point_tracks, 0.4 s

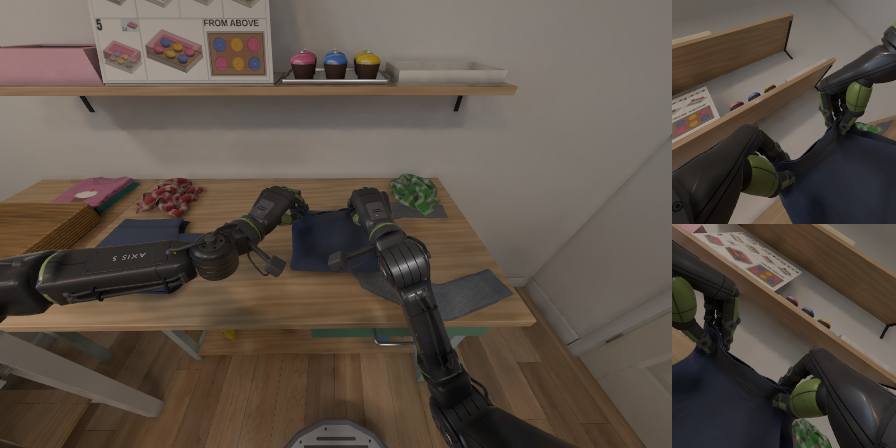R 43 -37 548, -18 0 98, -15 -99 -3, 1, tips 16 37 126, 21 53 126, 6 53 127, -13 47 122, -28 49 109. L -83 -34 541, 37 3 93, -31 95 9, 1, tips 15 -37 125, 21 -53 126, 5 -52 126, -13 -47 121, -28 -49 109. Base. Head 0 41. Camera 1363, 0 -75 -66
0: (368.5, 204.1, 0.430)
1: (353.0, 212.2, 0.548)
2: (351.8, 203.8, 0.548)
3: (0.016, 0.037, 0.126)
4: (0.021, 0.053, 0.126)
5: (0.006, 0.053, 0.127)
6: (-0.013, 0.047, 0.122)
7: (-0.028, 0.049, 0.109)
10: (268.6, 203.1, 0.430)
11: (299.5, 212.8, 0.542)
12: (302.1, 204.7, 0.540)
13: (0.015, -0.037, 0.125)
14: (0.021, -0.053, 0.126)
15: (0.005, -0.052, 0.126)
16: (-0.013, -0.047, 0.121)
17: (-0.028, -0.049, 0.109)
base: (0.000, 0.000, 0.000)
head: (0.001, 0.722)

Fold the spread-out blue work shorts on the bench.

0: (368.6, 204.3, 0.429)
1: (353.2, 212.2, 0.547)
2: (352.0, 204.1, 0.547)
3: (0.020, 0.077, 0.106)
4: (0.019, 0.031, 0.116)
5: (0.005, 0.041, 0.121)
10: (268.2, 203.2, 0.429)
11: (299.3, 212.7, 0.541)
12: (301.8, 204.8, 0.539)
13: (0.020, -0.073, 0.107)
14: (0.019, -0.031, 0.116)
15: (0.005, -0.043, 0.121)
17: (-0.027, -0.049, 0.109)
base: (0.013, 0.000, 0.000)
